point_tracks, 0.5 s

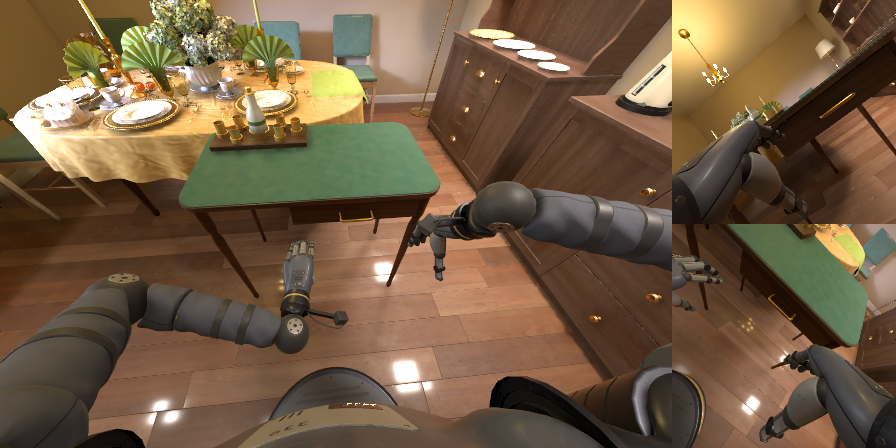R 207 76 518, 2 81 59, -23 -57 79, 95, tips 15 -8 124, 21 102 125, 4 102 125, -12 103 121, -28 101 104. L -76 111 647, 0 -4 100, 0 100 4, 96, tips 15 8 124, 21 -102 125, 4 -102 125, -13 -102 122, -28 -102 104. Base. Head -6 50. Camera 1296, 0 -64 -76
0: (437.0, 212.6, 0.447)
1: (439.3, 274.8, 0.472)
2: (412.0, 240.4, 0.563)
3: (0.015, -0.008, 0.124)
4: (0.021, 0.102, 0.125)
5: (0.004, 0.102, 0.125)
6: (-0.012, 0.103, 0.121)
7: (-0.028, 0.101, 0.104)
10: (302.9, 272.2, 0.527)
11: (308.8, 281.3, 0.649)
12: (308.5, 241.5, 0.644)
13: (0.015, 0.008, 0.124)
14: (0.021, -0.102, 0.125)
15: (0.004, -0.102, 0.125)
16: (-0.013, -0.102, 0.122)
17: (-0.028, -0.102, 0.104)
base: (0.000, 0.000, 0.000)
head: (-0.105, 0.871)

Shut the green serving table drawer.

0: (437.1, 212.5, 0.447)
1: (439.3, 274.6, 0.472)
2: (412.0, 240.4, 0.563)
4: (0.021, 0.102, 0.126)
6: (-0.013, 0.103, 0.121)
10: (301.6, 273.1, 0.524)
11: (307.9, 282.3, 0.645)
12: (307.7, 242.2, 0.641)
14: (0.021, -0.103, 0.125)
15: (0.004, -0.103, 0.125)
16: (-0.013, -0.102, 0.121)
17: (-0.028, -0.101, 0.104)
head: (-0.107, 0.871)
